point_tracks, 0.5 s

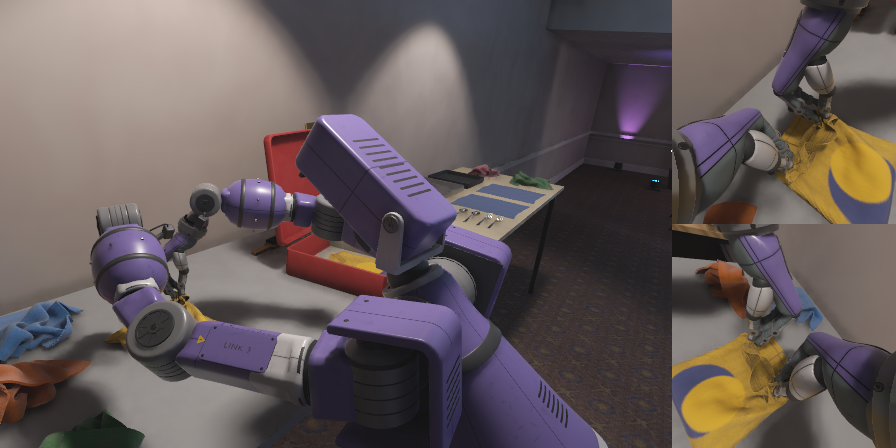R -363 154 1080, 15 97 19, -99 16 -3, 1, tips 16 38 125, 22 53 126, 8 55 126, -13 47 121. L -409 176 1001, 16 97 20, 54 8 -84, 0, tips 16 -44 125, 22 -56 127, 5 -42 121, -12 -47 121. Base. Camera 604, 9 -95 -31
0: (164.0, 239.9, 1.056)
1: (180.3, 289.9, 1.080)
2: (171.1, 291.4, 1.079)
3: (0.016, 0.038, 0.125)
4: (0.022, 0.053, 0.126)
5: (0.008, 0.055, 0.126)
6: (-0.013, 0.047, 0.121)
10: (127.3, 251.8, 0.977)
11: (142.2, 307.2, 0.992)
12: (140.3, 305.0, 1.009)
13: (0.016, -0.044, 0.125)
14: (0.022, -0.056, 0.127)
15: (0.005, -0.042, 0.121)
16: (-0.012, -0.047, 0.121)
base: (0.000, 0.000, 0.000)

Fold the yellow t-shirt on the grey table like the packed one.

0: (157.0, 253.2, 1.076)
1: (175.8, 301.6, 1.096)
2: (167.3, 303.6, 1.096)
3: (0.022, 0.087, 0.095)
4: (0.018, 0.024, 0.110)
5: (0.005, 0.039, 0.118)
6: (-0.012, 0.048, 0.122)
10: (121.3, 265.7, 0.998)
11: (138.1, 319.7, 1.008)
12: (136.5, 317.9, 1.025)
13: (0.022, -0.090, 0.095)
14: (0.019, -0.023, 0.110)
15: (0.005, -0.037, 0.119)
